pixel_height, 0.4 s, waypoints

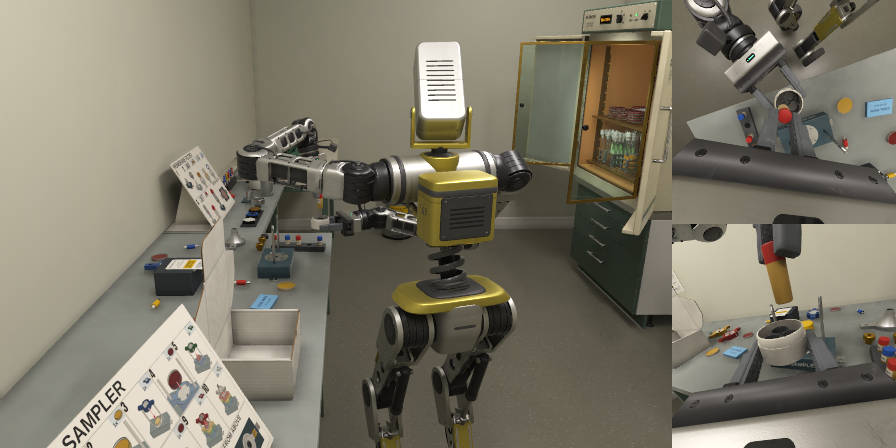R -57 549 1732, -94 0 -35, -35 0 94, 57. L -61 449 1749, 21 97 -13, -54 0 -84, 17. Base. Camera 687, 0 30 95, 100 1 0

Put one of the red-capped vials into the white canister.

R319224138500500500490 L318203204500500500496 B500500500
